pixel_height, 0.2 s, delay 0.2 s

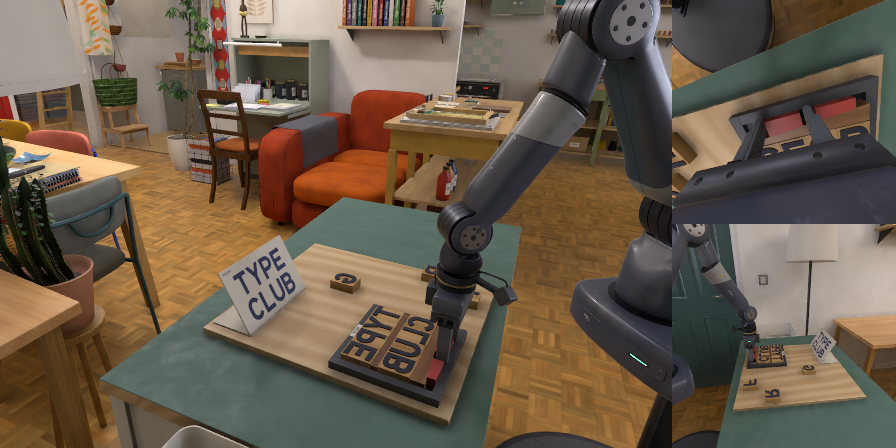R 207 496 643, 0 100 0, -46 0 -89, 54. Base. Camera 540, 1 39 92, 100 -2 0

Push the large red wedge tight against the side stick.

R446343043500500500507 B500500500
